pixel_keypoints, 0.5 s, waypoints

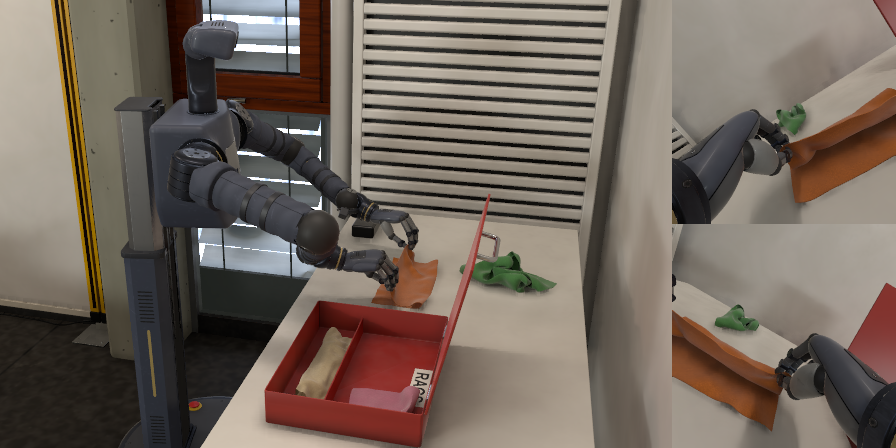R 137 147 2001, 59 71 38, 80 -47 -36, 0, tips 14 44 122, 21 54 125, 5 53 125, -13 48 122, -28 51 110. L 203 63 2210, 48 88 0, -78 42 47, 0, tips 15 -44 123, 21 -55 124, 5 -54 124, -12 -51 122, -27 -52 109. Base. Camera 1747, 0 -93 -38

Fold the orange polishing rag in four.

R513550510542598507548593507t504513494i499488495m499497498r500501500l500501500 L540491509562545506567540506t502487495i499509496m500504498l500499500 B500500501
